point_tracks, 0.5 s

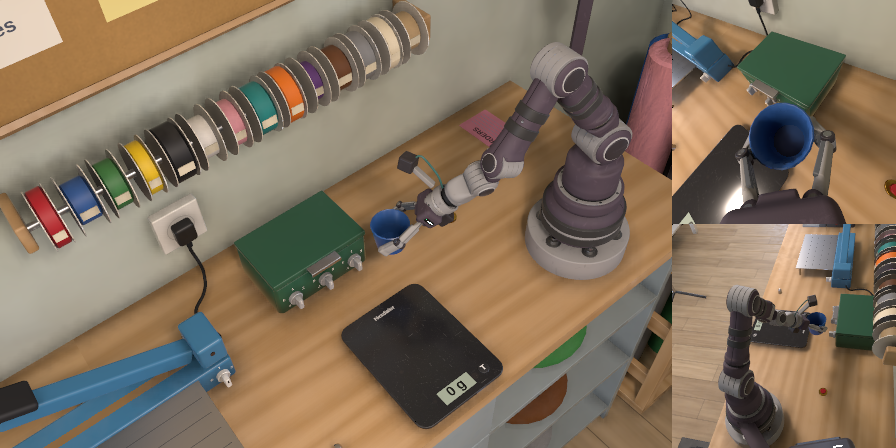R 85 13 1127, -67 42 61, 11 -76 64, 57. Camera 990, -9 -65 -75
0: (443.8, 198.4, 1.053)
1: (385.8, 249.9, 1.102)
2: (388.5, 213.4, 1.151)

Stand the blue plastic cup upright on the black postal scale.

0: (463.7, 269.9, 1.024)
1: (411.6, 330.8, 1.058)
2: (400.7, 295.5, 1.102)
